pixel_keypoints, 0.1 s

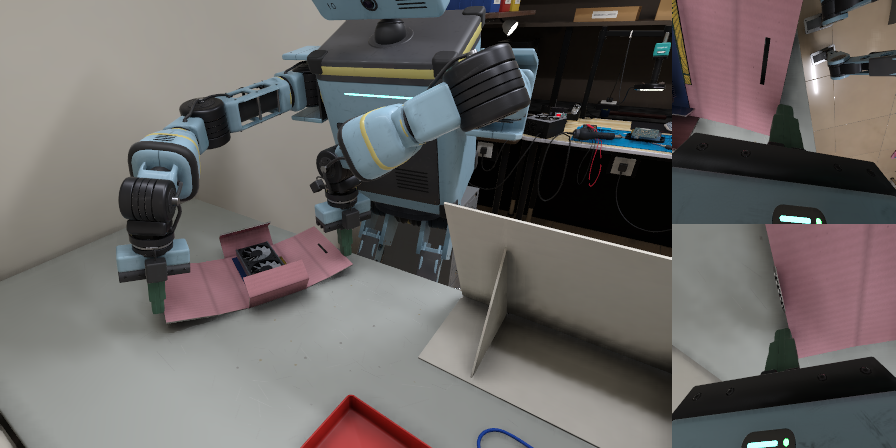R -326 149 707, -12 91 40, 88 -10 47, 0. L 22 58 869, 7 87 49, 89 -28 37, 0. Base. Camera 497, -4 -88 -48

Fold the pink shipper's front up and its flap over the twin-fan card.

R321519491319607492331605492 L500458485511527488501532486 B500500500
